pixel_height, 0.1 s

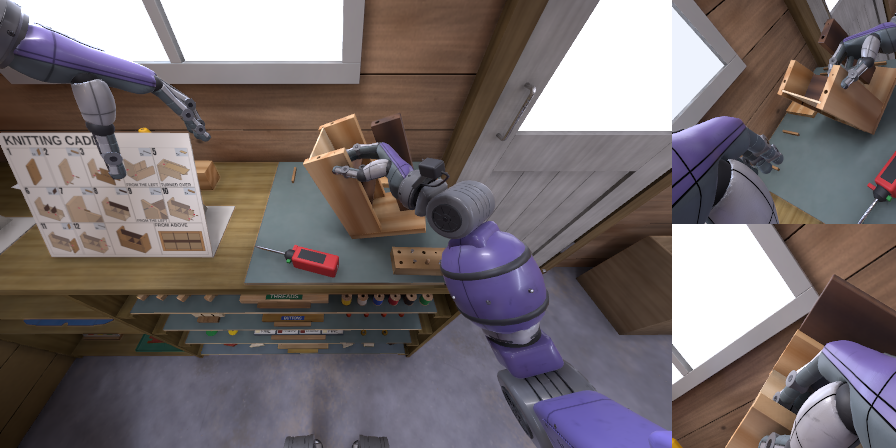R 11 256 371, -93 30 23, 20 -14 97, 10, tips 21 33 124, 26 58 125, 9 57 125, -10 43 56. L -241 167 284, 0 100 0, -58 0 -82, 96, tips 15 12 123, 21 -106 124, 4 -106 126, -12 -107 121. Base. Head 0 49. Camera 502, 0 75 66, 100 0 0

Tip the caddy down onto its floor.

R326176221497500483490t499534484i495482493m496481490r500499501 L163148335500500500500t500501501i500500501m500500500r500500500 B500500500 E499499
